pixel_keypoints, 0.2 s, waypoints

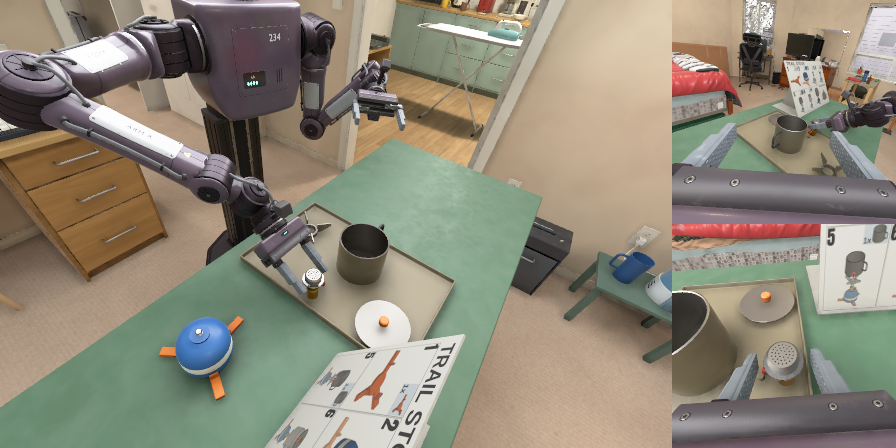R -51 112 631, 60 79 7, -58 50 -64, 61. L 115 -267 792, 1 77 -63, -99 -9 -12, 110. Base. Camera 575, 9 -73 -67

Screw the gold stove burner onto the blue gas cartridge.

R439510500 L538313500518342500566352500 B500500500
